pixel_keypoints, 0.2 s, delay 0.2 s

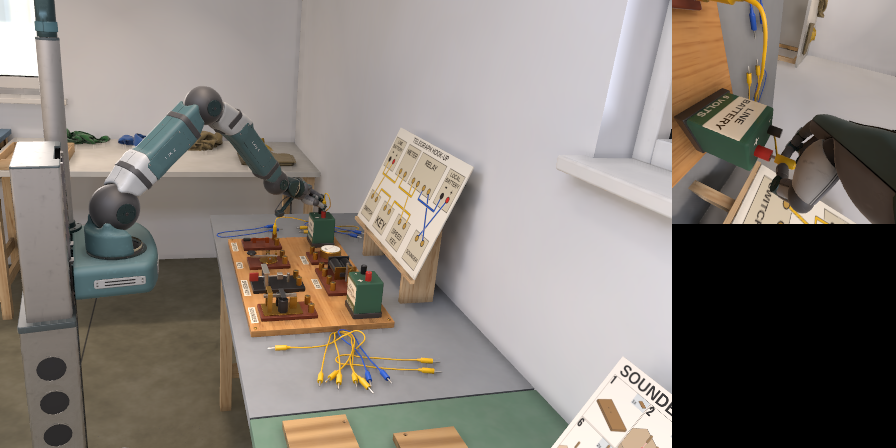R -28 -57 1964, 83 47 28, -10 -37 92, 2, tips 17 35 105, 18 59 108, 7 45 63. Base. Camera 755, 7 -94 -33

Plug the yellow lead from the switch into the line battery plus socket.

R460440499491470496490465501t500497500i500503500m500499502 B500500500
